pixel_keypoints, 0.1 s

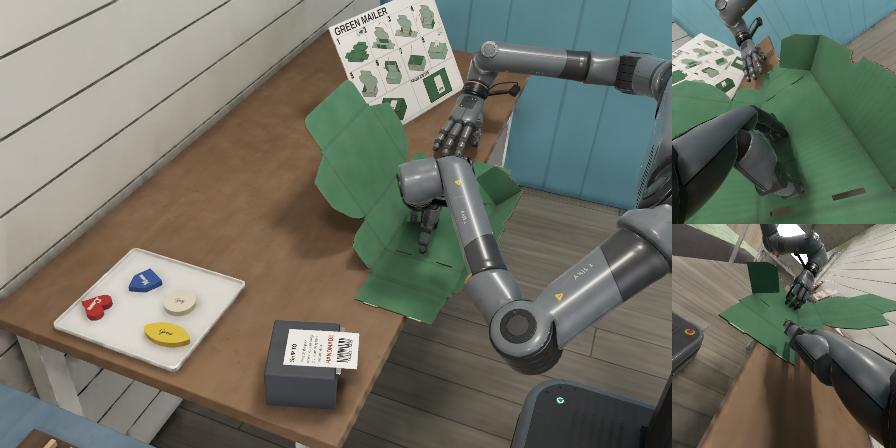R 316 -182 1752, -11 90 43, -48 33 -81, 27, tips 58 103 74, 33 140 100, 6 152 102, -22 144 97. L 186 21 1447, -1 80 60, -24 58 -78, 66, tips 17 -6 124, 27 -88 125, 6 -90 124, -17 -91 121. Base. Camera 1682, 1 -80 -60

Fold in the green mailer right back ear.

R613326513607391511602397514t501500500i500499500m500500500r500500500 L593448504585541501592502505t500503500i500498500m500500500r500500500 B500500500
